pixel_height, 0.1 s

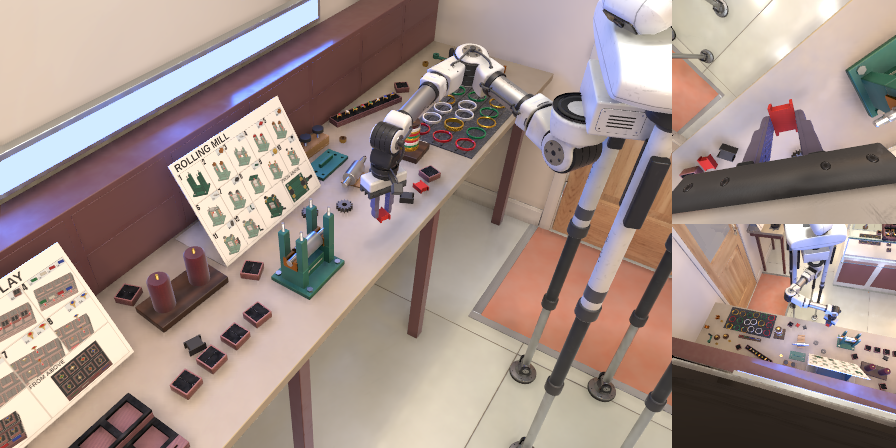R 119 994 1183, 0 100 0, -86 0 -51, 30. Base. Camera 1110, 0 66 75, 100 0 0

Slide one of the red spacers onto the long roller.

R375196167500490499470
